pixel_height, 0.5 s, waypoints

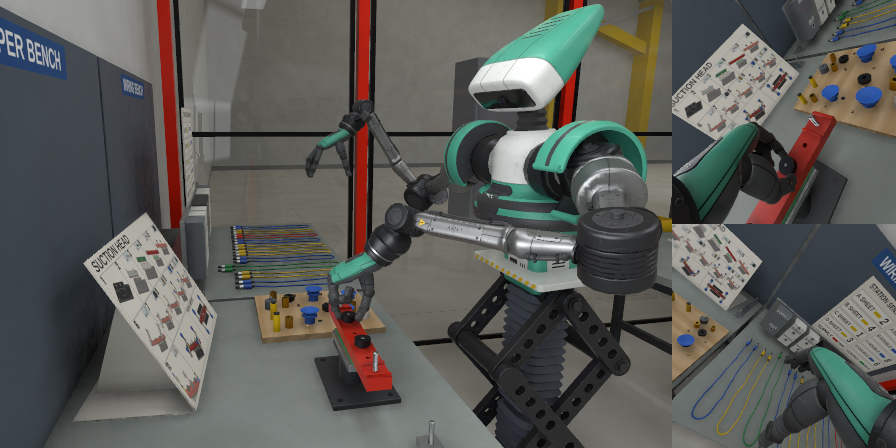R -18 158 1518, -1 100 0, -98 0 -22, 96, tips 15 -12 123, 21 106 124, 4 106 125, -13 107 122, -28 104 102. L 28 365 908, -1 100 1, 95 1 -30, 12, tips 15 -29 124, 15 -68 125, 7 -44 69, -10 -40 62, -21 -40 56. Base. Camera 463, 0 20 98, 100 -1 0

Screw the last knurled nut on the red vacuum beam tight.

Rt500500500 L348313098500500500488t495486498i505514498m500500500r500500500l501500501 B500500500
